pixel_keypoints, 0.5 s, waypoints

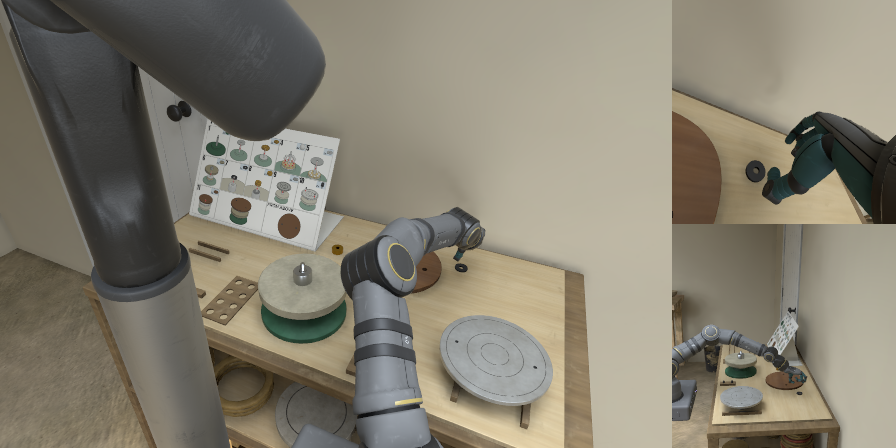R 319 67 1049, 1 65 76, 75 -51 43, 24, tips 13 14 93, 13 65 93, 5 37 61. Base. Camera 701, 2 -84 -55

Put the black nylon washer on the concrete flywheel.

R648491515620547504635536511t500498498i500501499m500500502 B500500500
